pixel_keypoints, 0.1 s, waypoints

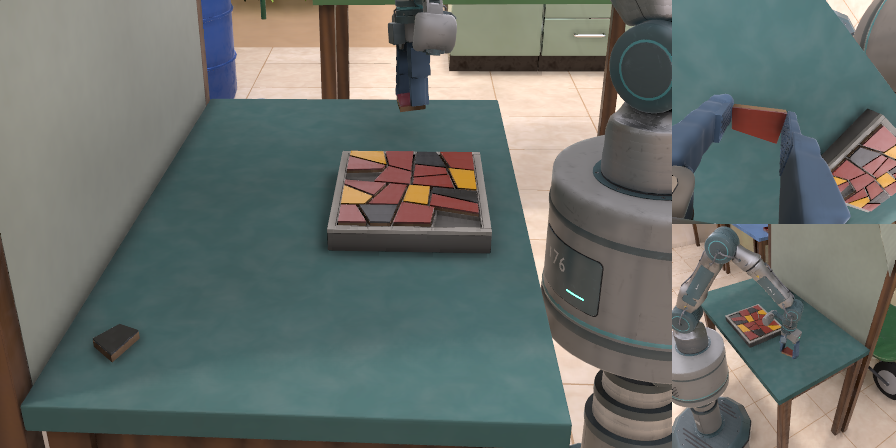R 146 -223 1621, 7 95 29, 26 26 -93, 61. Base. Camera 604, -2 -89 -45

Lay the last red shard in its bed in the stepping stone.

R589229426590334427580345428 B501500500
